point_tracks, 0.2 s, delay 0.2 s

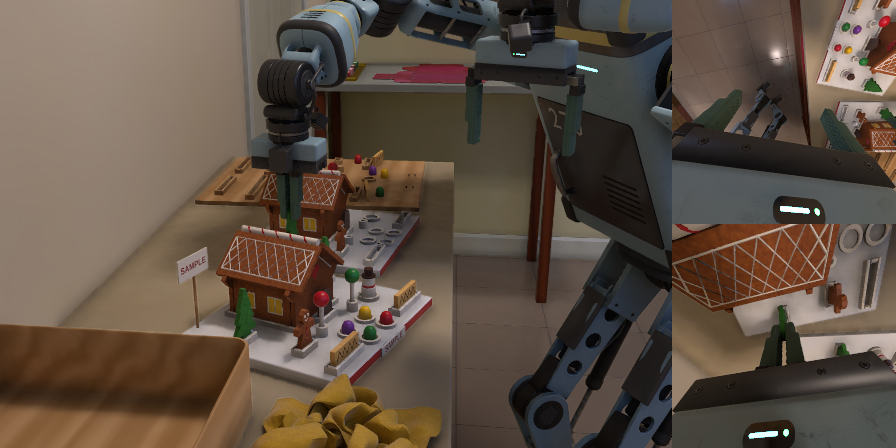R -74 -21 1284, 1 94 35, 94 11 -31, 7. L 228 -105 978, 1 94 34, -85 -17 50, 110. Base. Camera 501, -1 -94 -34
0: (287.6, 137.7, 1.242)
1: (282.0, 209.0, 1.288)
2: (297.3, 210.7, 1.279)
10: (526.0, 39.3, 0.938)
11: (469.8, 132.3, 1.011)
12: (571.6, 144.6, 0.946)
base: (0.000, 0.000, 0.000)

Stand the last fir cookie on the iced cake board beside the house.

0: (287.9, 144.2, 1.246)
1: (282.2, 215.1, 1.292)
2: (298.1, 216.9, 1.283)
10: (525.8, 39.5, 0.938)
11: (469.6, 132.4, 1.011)
12: (571.4, 144.7, 0.946)
